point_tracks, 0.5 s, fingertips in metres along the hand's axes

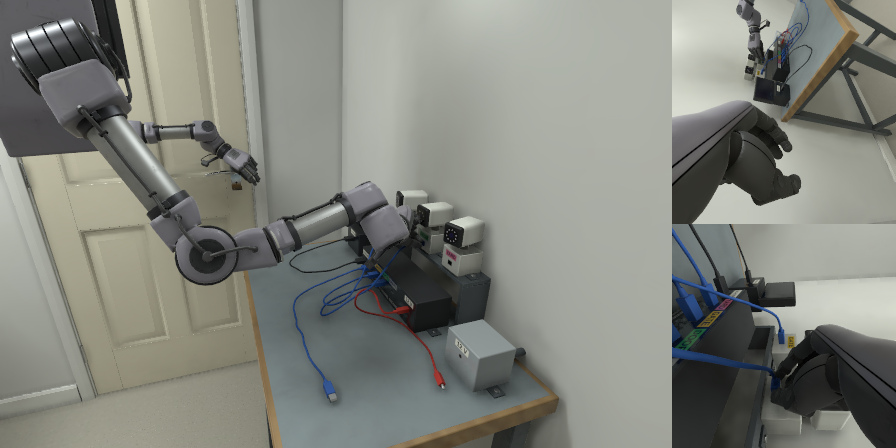R 194 43 880, 71 42 56, -28 -57 77, 1, tips 15 36 125, 22 62 127, 5 42 121, -12 43 56, -28 40 50. L -325 -168 1399, 51 65 57, -64 -16 75, 29, tips 15 -25 124, 22 -69 125, 5 -69 125, -11 -40 66, -27 -38 59. Base. Camera 514, 0 -93 -37
0: (383.0, 219.7, 0.813)
1: (416.1, 243.0, 0.872)
2: (412.4, 237.8, 0.888)
3 thumb: (0.015, 0.036, 0.125)
4 index: (0.022, 0.062, 0.127)
5 middle: (0.005, 0.042, 0.121)
6 ring: (-0.012, 0.043, 0.056)
7 little: (-0.028, 0.040, 0.050)
10: (230.8, 156.8, 1.330)
11: (248.5, 179.6, 1.417)
12: (254.5, 180.4, 1.380)
13 thumb: (0.015, -0.025, 0.124)
14 index: (0.022, -0.069, 0.125)
15 middle: (0.005, -0.069, 0.125)
16 ring: (-0.011, -0.040, 0.066)
17 little: (-0.027, -0.038, 0.059)
base: (0.000, 0.000, 0.000)

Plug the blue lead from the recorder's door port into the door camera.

0: (366.9, 212.7, 0.786)
1: (403.7, 239.3, 0.839)
2: (397.5, 230.3, 0.867)
3 thumb: (0.015, 0.029, 0.125)
4 index: (0.022, 0.068, 0.126)
5 middle: (0.005, 0.057, 0.123)
6 ring: (-0.012, 0.042, 0.060)
7 little: (-0.028, 0.039, 0.054)
10: (230.8, 156.8, 1.330)
11: (248.5, 179.5, 1.417)
12: (254.5, 180.4, 1.380)
14 index: (0.023, -0.069, 0.125)
16 ring: (-0.012, -0.041, 0.065)
